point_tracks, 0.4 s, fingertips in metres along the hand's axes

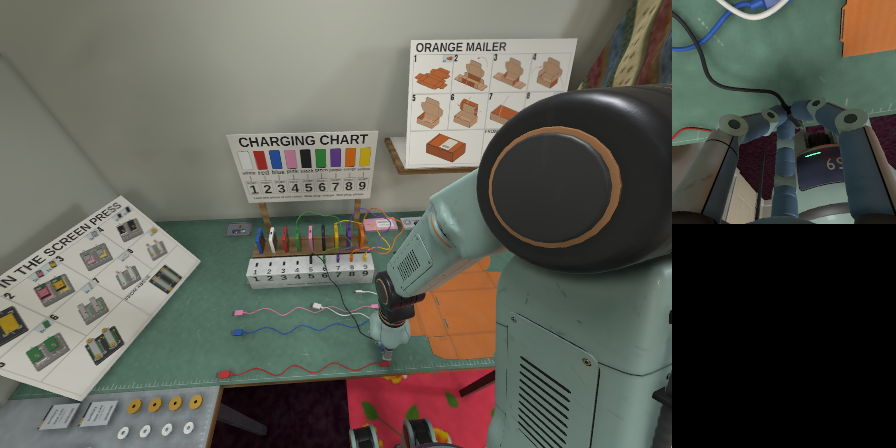R 124 319 615, 1 79 62, 80 37 -48, 3, tips 0 -5 146, 14 8 145, -5 5 148. Base. Camera 695, 0 -71 -71
0: (389.3, 321.9, 0.541)
1: (379.3, 343.9, 0.620)
2: (387.1, 349.4, 0.609)
3 thumb: (0.000, -0.005, 0.146)
4 index: (0.014, 0.008, 0.145)
5 middle: (-0.005, 0.005, 0.148)
base: (0.000, 0.000, 0.000)

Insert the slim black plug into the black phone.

0: (389.9, 305.9, 0.562)
1: (399.1, 337.7, 0.617)
2: (407.0, 338.1, 0.608)
3 thumb: (0.000, 0.003, 0.142)
4 index: (0.008, 0.005, 0.142)
5 middle: (0.006, -0.003, 0.141)
